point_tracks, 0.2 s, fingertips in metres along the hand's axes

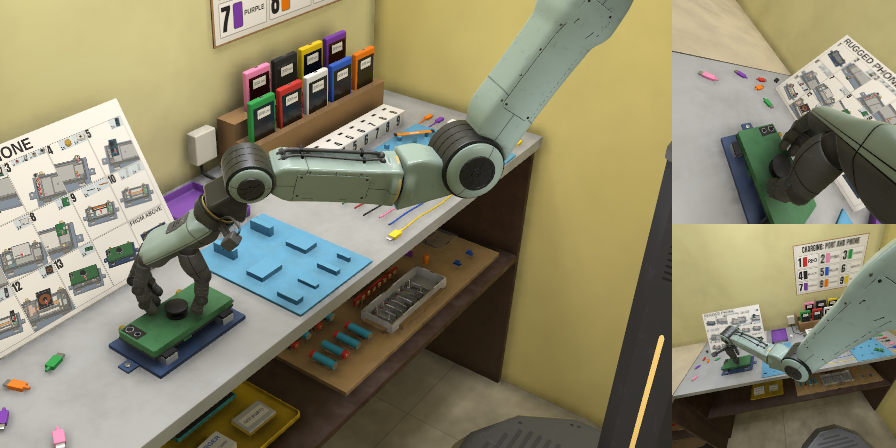R -256 127 1340, -1 85 53, -100 -4 3, 51, tips 20 21 149, 27 91 150, 5 91 149, -16 92 146. Camera 874, 1 -85 -52
0: (166.4, 239.2, 1.277)
1: (195.3, 303.8, 1.339)
2: (151.2, 302.0, 1.341)
3 thumb: (0.020, 0.021, 0.149)
4 index: (0.027, 0.091, 0.150)
5 middle: (0.005, 0.091, 0.149)
6 ring: (-0.016, 0.092, 0.146)

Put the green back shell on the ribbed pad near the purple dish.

0: (166.8, 241.4, 1.279)
1: (195.6, 305.9, 1.341)
2: (151.5, 304.0, 1.343)
3 thumb: (0.020, 0.021, 0.148)
4 index: (0.027, 0.090, 0.150)
5 middle: (0.005, 0.091, 0.150)
6 ring: (-0.016, 0.092, 0.145)
